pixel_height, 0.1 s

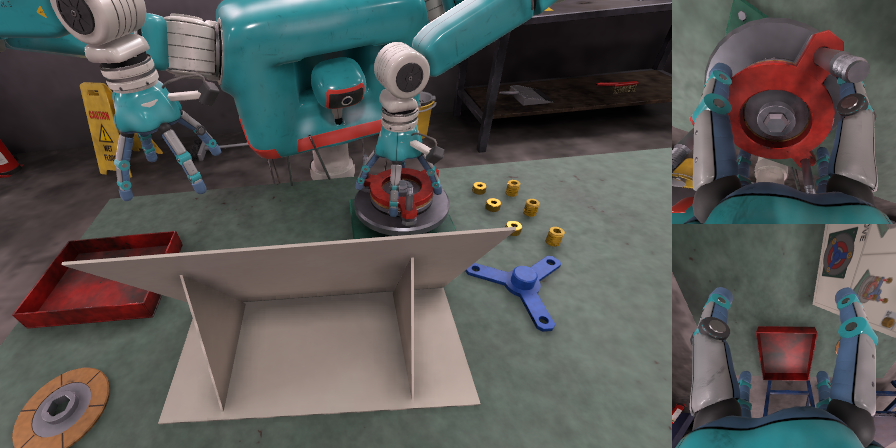R -266 266 465, 0 100 1, -67 1 -74, 126, tips 0 -73 123, 72 0 123, 0 72 123, -72 0 123. L 84 400 570, 0 100 0, -23 1 -97, 126, tips 0 73 123, 73 0 123, 0 -73 123, -73 0 123. Base. Camera 490, -6 64 76, 100 9 0

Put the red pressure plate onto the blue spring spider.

R172169224 L397186091t500496500i495500500m500505500r504500500 B500500500
